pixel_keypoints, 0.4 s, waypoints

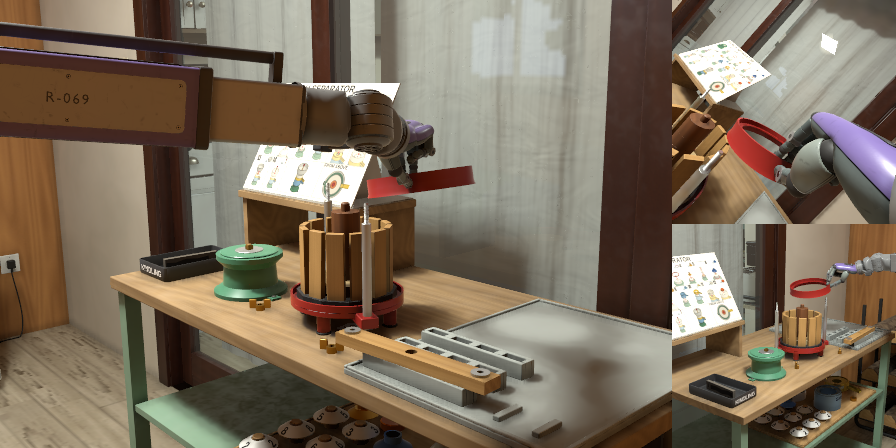R 112 -77 1216, 27 70 67, 28 -72 64, 1, tips 11 37 121, 23 54 121, 5 53 123, -8 29 64, -18 31 57. Base. Camera 456, -2 -98 -20

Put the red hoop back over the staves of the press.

R523327519537419521539408518t503518492i499494498m500485492r500500500l501500500 B500501500
